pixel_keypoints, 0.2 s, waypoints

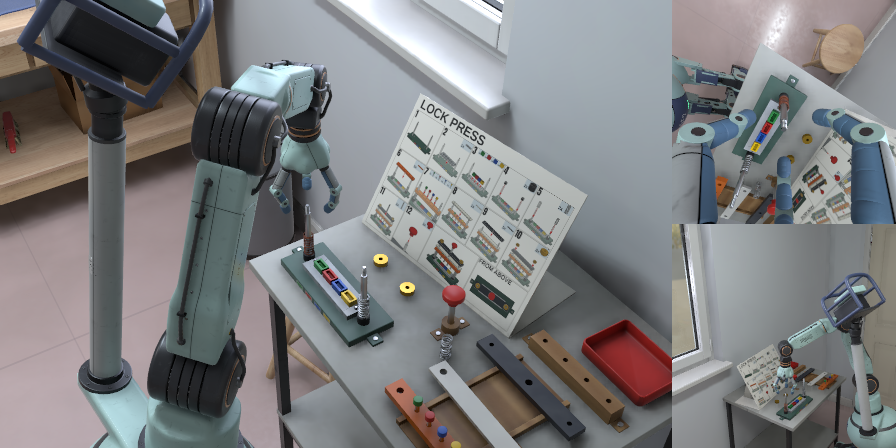R -55 -48 1611, 1 75 66, 85 -35 39, 73, tips 0 -44 147, 39 22 147, -39 22 147. Base. Camera 1990, 0 -76 -65

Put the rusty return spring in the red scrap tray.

R469406514452492514490470512t500505500i496498500m504498500
